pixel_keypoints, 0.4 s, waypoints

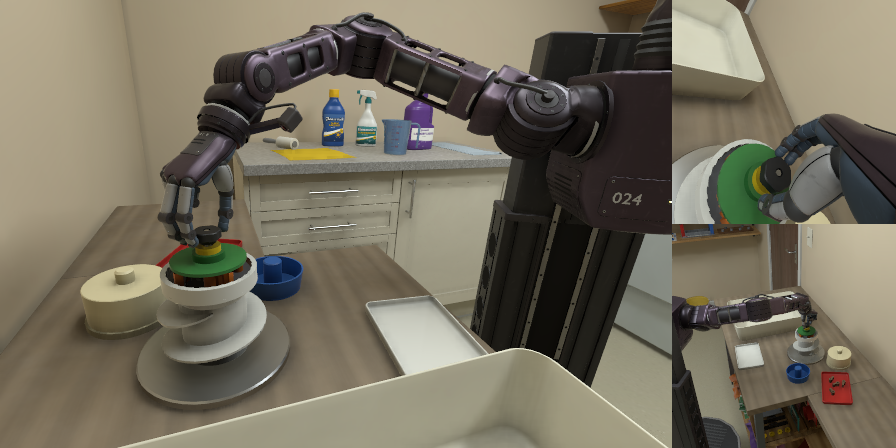R -159 7 430, -3 94 34, -50 28 -82, 39, tips 13 13 104, 20 65 106, 5 66 106, -8 34 55, -18 33 49. Base. Camera 1139, 4 -94 -34

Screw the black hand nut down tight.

R361357498373496500367519495t500500500i500500500m500500500r500500499l500499501 B500500500
